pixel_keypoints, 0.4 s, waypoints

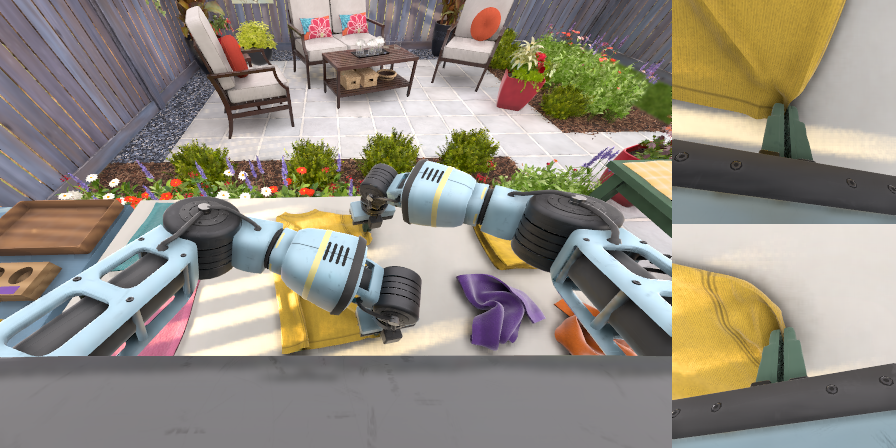R 95 10 698, -1 47 88, 98 -17 10, 3. L 98 242 526, 0 62 78, 98 -14 11, 3. Base. Head 0 52. Camera 1362, 0 -62 -78

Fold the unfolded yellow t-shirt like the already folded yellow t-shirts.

R526460449517494458527491459 L543628469545652474531655475 B500500500 E501500
